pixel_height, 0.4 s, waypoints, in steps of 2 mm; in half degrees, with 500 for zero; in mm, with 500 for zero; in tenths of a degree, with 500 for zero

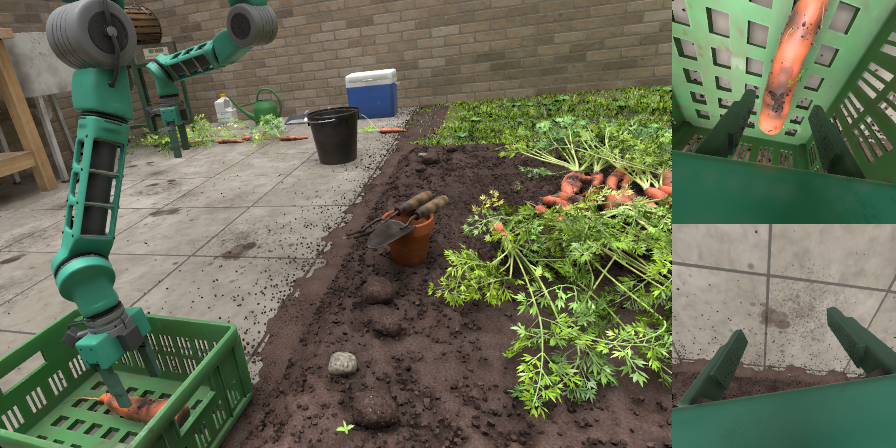R -536 274 1429, -2 100 0, -9 0 100, 104. L -427 544 640, 13 99 -5, 33 0 95, 68. Base. Camera 626, -5 38 92, 99 12 0

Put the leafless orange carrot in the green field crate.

R181149176 L132369061503500508500 B500500500
